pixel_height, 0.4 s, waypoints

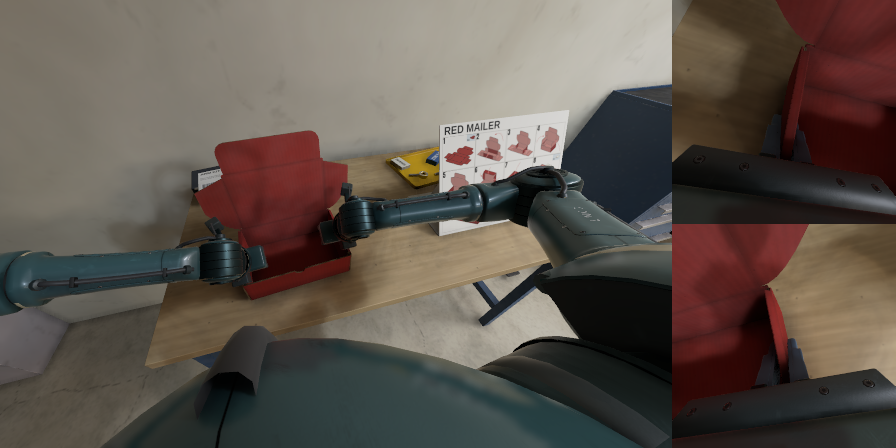R 1 457 402, -18 82 54, 95 1 30, 12. L -222 472 316, -18 83 52, 94 0 34, 10. Base. Head -19 46. Camera 499, 0 72 70, 100 0 0

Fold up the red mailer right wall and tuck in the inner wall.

R336239017502502499496 L247266020502501501498 B500500500
